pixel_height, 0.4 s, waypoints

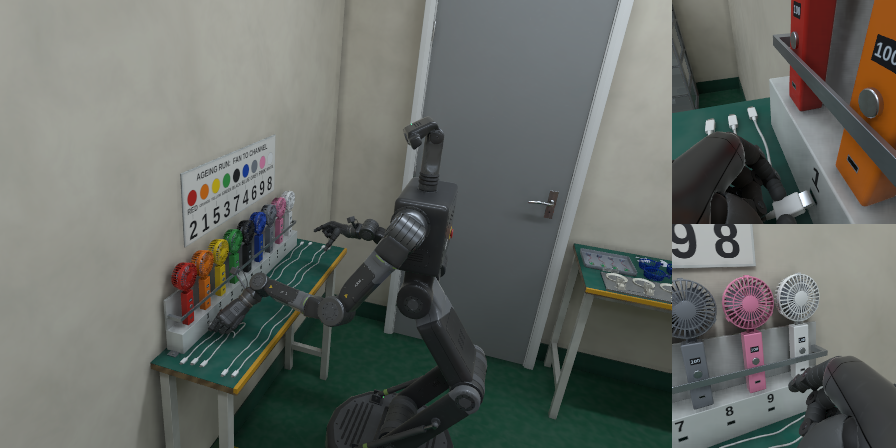R -4 867 1923, -74 66 -10, -41 -34 85, 72, tips 15 -12 123, 15 106 124, 6 44 74, -10 40 66, -21 39 60. L -353 1003 1429, -57 80 17, 33 3 94, 4, tips 18 -33 106, 18 -60 108, 6 -43 68, -10 -41 60, -22 -40 54. Base. Camera 1023, 3 38 92, 100 -7 0

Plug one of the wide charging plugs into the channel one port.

R320238156500500500499t500500500i500500500m500500500r500500500l500500500 L212325023500500500497t500498499i501503498m500500500r500499499l500500500 B500500500
